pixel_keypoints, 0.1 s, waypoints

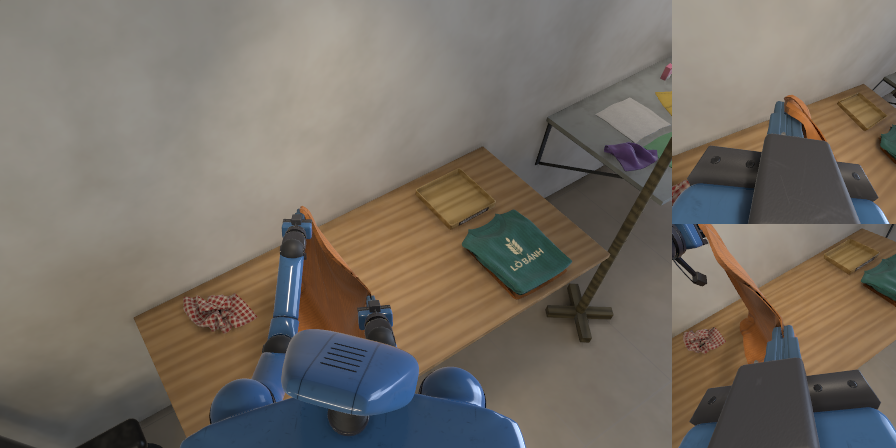R 105 233 1710, -6 -34 94, 100 -8 3, 3. L -121 -35 1945, 6 -53 85, 100 2 -6, 2. Base. Camera 2741, -3 -64 -77

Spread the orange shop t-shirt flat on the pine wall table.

R539644499531614499535613499 L460512500465484500462483499 B500501500
